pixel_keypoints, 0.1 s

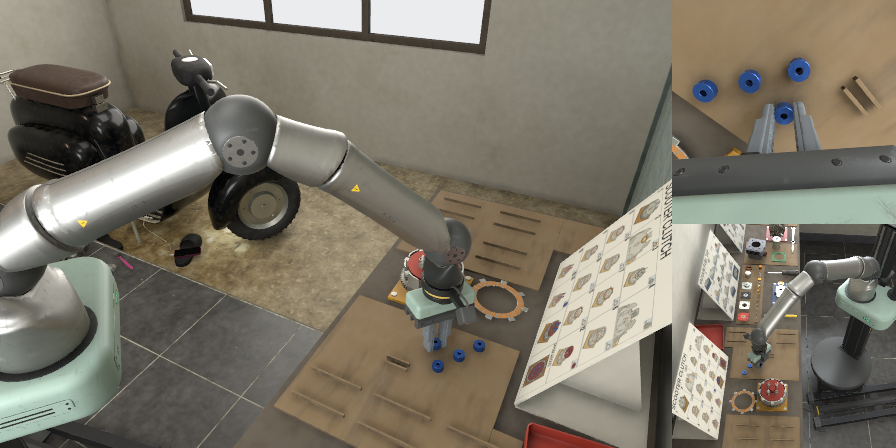R 181 214 927, 3 83 56, -94 22 -27, 18. Base. Camera 1506, -3 -83 -56

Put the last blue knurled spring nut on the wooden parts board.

R603604505603675502593680508 B500500500
